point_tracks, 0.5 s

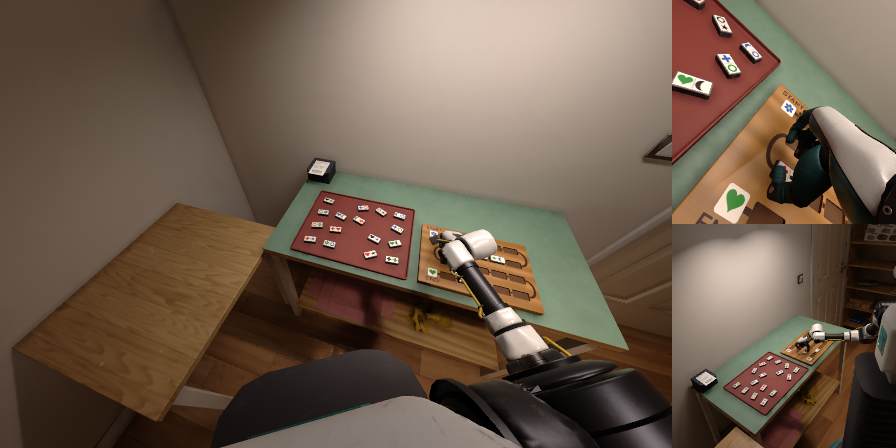R 384 107 819, -1 66 75, 19 -73 65, 20, tips 17 23 107, 17 72 107, 6 43 71, -10 41 61, -22 40 56. Base. Camera 744, 0 -66 -75
0: (453.4, 231.5, 0.729)
1: (440.7, 256.8, 0.806)
2: (439.5, 247.9, 0.832)
3: (0.017, 0.023, 0.107)
4: (0.017, 0.072, 0.107)
5: (0.006, 0.043, 0.071)
6: (-0.010, 0.041, 0.061)
7: (-0.022, 0.040, 0.056)
base: (0.000, 0.000, 0.000)

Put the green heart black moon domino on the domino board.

0: (416.0, 219.8, 0.767)
1: (409.1, 245.1, 0.843)
2: (405.9, 236.8, 0.870)
3: (0.017, 0.023, 0.106)
4: (0.017, 0.072, 0.108)
5: (0.006, 0.043, 0.074)
6: (-0.010, 0.041, 0.066)
7: (-0.022, 0.040, 0.058)
base: (0.000, 0.000, -0.001)
